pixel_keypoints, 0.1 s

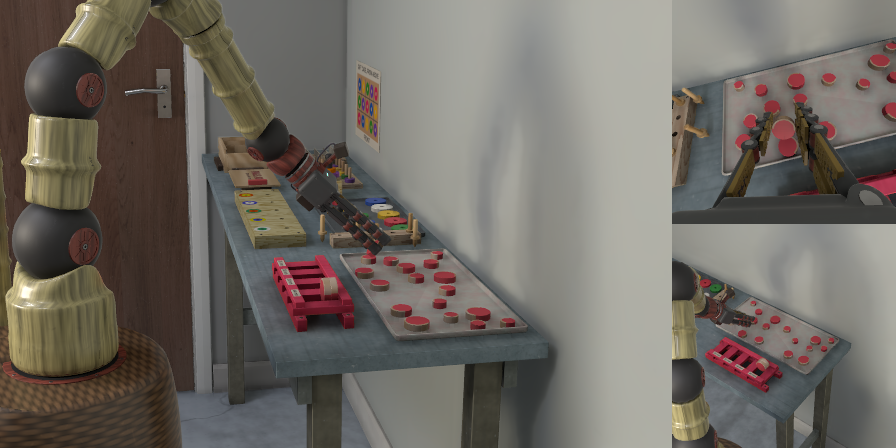R 74 23 1862, 72 64 25, 2 34 -94, 33. Base. Camera 600, 1 -96 -27

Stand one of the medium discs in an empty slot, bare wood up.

R469473481522513480526524482 B500500500
